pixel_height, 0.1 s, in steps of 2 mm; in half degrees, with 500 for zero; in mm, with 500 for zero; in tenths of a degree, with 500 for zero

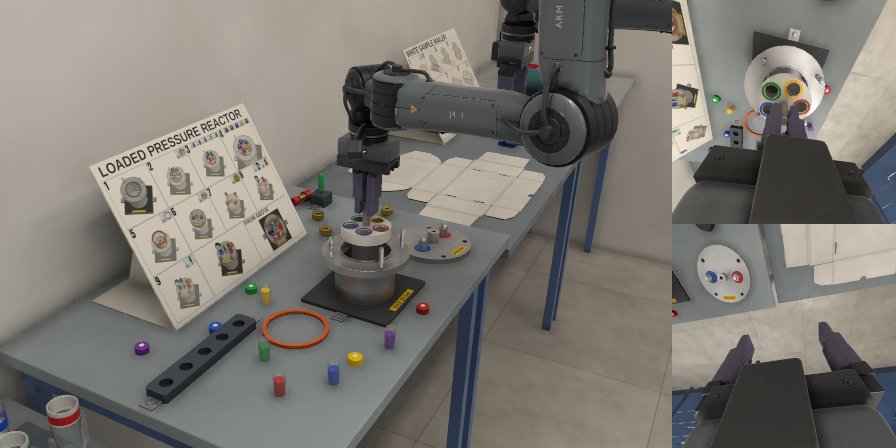R 359 410 1454, 0 100 0, 47 0 88, 94. L 58 516 1155, 0 100 -1, 89 0 -46, 12. Base. Camera 1510, 0 43 90, 100 -1 0

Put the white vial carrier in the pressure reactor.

R510099550 L366210493500500500488 B500500500
